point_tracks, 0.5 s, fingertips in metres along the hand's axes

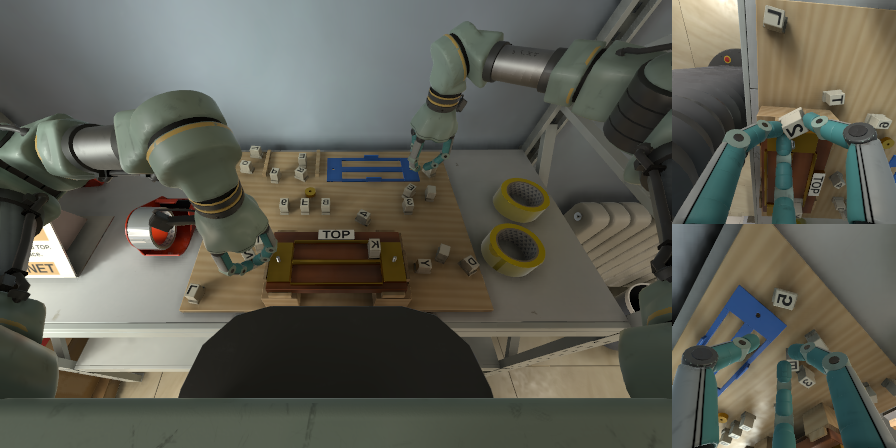R 204 -146 650, 0 59 81, 21 79 -57, 29, tips 0 -40 147, 12 7 147, -12 7 147. L -143 59 455, 0 58 81, -56 -67 48, 18, tips 0 33 147, 9 -5 147, -8 -5 147. Base. Head 0 54. Camera 1415, 0 -58 -81
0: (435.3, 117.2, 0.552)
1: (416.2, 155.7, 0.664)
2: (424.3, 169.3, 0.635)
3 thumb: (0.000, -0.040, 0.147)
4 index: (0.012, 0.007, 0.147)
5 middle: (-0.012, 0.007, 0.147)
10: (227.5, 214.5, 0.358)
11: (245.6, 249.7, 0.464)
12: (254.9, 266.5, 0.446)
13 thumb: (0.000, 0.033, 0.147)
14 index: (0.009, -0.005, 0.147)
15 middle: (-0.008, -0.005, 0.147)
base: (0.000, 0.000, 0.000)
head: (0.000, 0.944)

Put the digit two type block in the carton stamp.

0: (457.0, 113.9, 0.574)
1: (432.6, 152.3, 0.684)
2: (445.8, 164.1, 0.658)
3 thumb: (0.000, -0.040, 0.146)
10: (278.1, 216.6, 0.328)
11: (291.5, 255.8, 0.432)
12: (290.3, 269.5, 0.418)
13 thumb: (0.000, 0.025, 0.145)
14 index: (0.004, 0.001, 0.143)
15 middle: (-0.004, 0.000, 0.144)
